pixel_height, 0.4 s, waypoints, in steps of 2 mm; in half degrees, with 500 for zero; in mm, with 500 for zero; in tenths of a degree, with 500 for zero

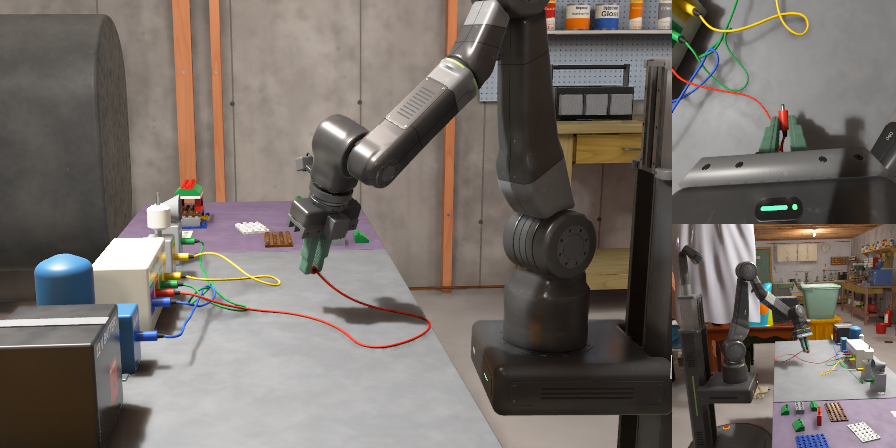R -42 345 1359, -23 93 30, 78 0 62, 13. Base. Camera 1189, 0 20 98, 100 1 0

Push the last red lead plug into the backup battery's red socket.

R275290420499467500487 B500500500
